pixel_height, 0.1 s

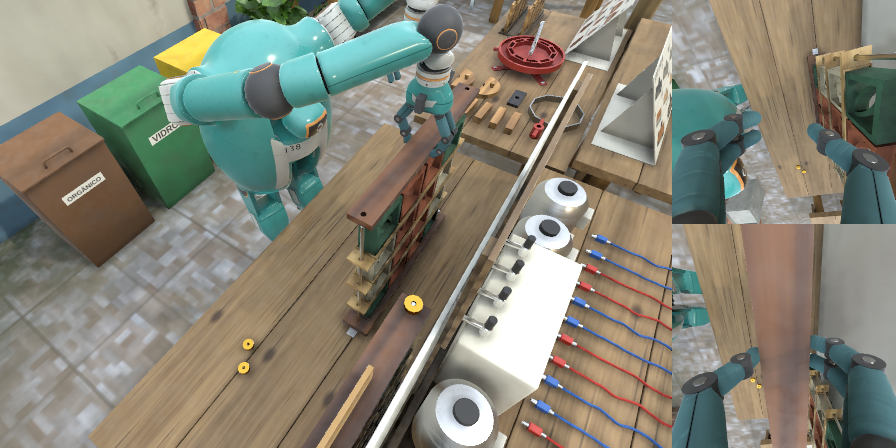R 166 549 626, 3 100 -1, 82 -3 -57, 48, tips 0 -32 145, 12 33 146, -12 33 146. L 156 561 866, -8 100 -2, 62 3 -78, 50, tips 0 35 145, 12 -33 146, -12 -33 146. Base. Camera 1049, -2 80 60, 100 3 0

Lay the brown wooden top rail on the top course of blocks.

R420145490500500500485t500523493i500481496m500482496 L403081487500500500501t500500500i500500500m500500500 B500500500
